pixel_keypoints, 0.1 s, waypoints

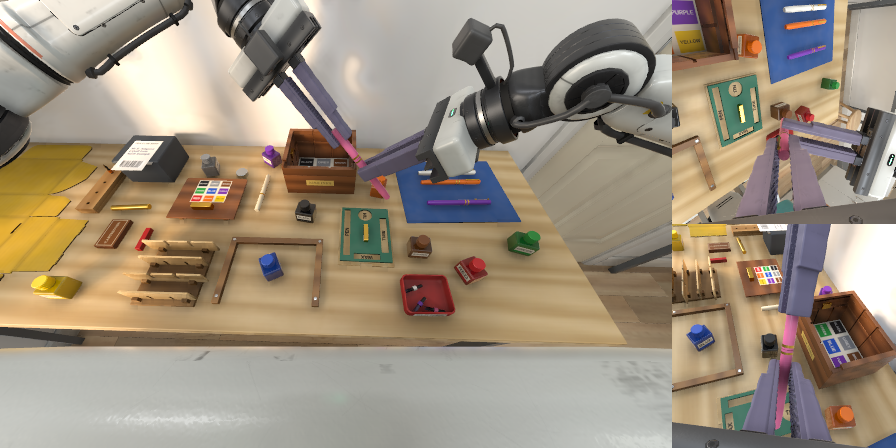R 58 -96 393, -64 14 75, 42 -75 51, 12. L 5 -145 365, 64 64 42, 75 -41 -51, 13. Base. Head 0 56. Camera 453, 0 -56 -83

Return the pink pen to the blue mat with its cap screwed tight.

R598373499530423508534412493 L448263499506362504497371496 B500500500 E499500
